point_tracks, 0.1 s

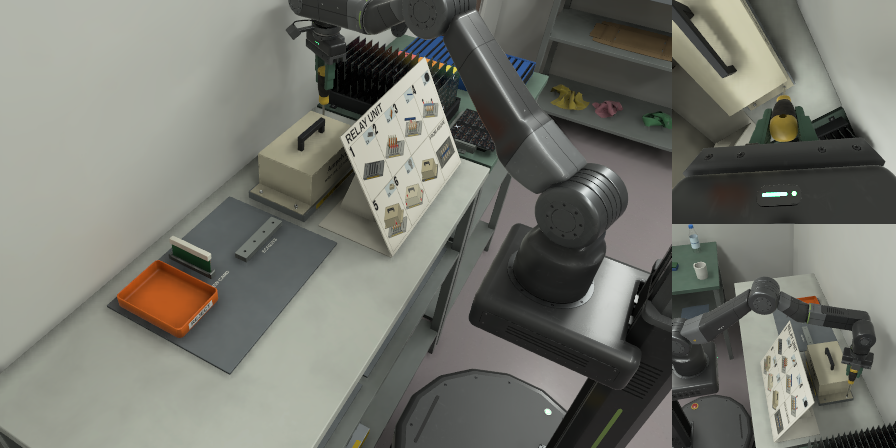R -29 -359 1480, -5 74 68, -54 -59 60, 31. Base. Camera 934, 5 -74 -68
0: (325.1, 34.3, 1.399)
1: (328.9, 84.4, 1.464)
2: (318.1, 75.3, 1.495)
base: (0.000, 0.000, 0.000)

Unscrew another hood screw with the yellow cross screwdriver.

0: (325.8, 35.0, 1.400)
1: (331.2, 83.1, 1.473)
2: (316.9, 78.3, 1.488)
